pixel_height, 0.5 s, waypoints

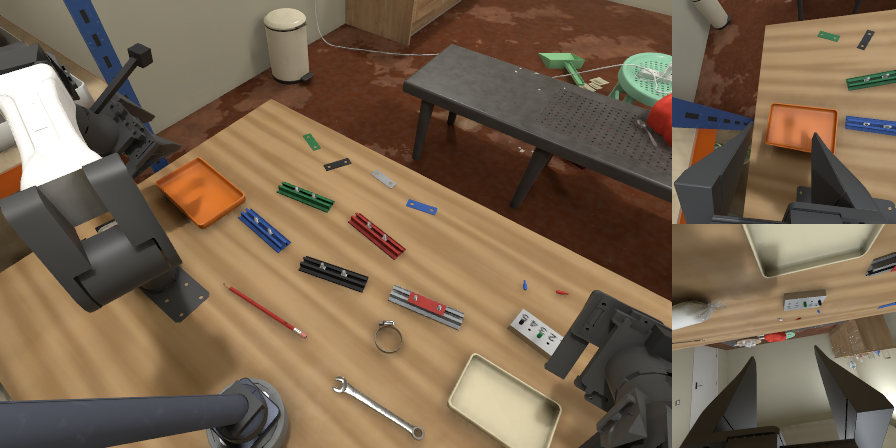R 302 460 143, 44 64 63, -82 0 58, 75. L -304 414 534, 21 80 56, 68 30 -67, 75. Camera 583, -1 78 62, 100 1 0

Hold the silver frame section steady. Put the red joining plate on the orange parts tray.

R586363118498483500500 L173133164500521504500
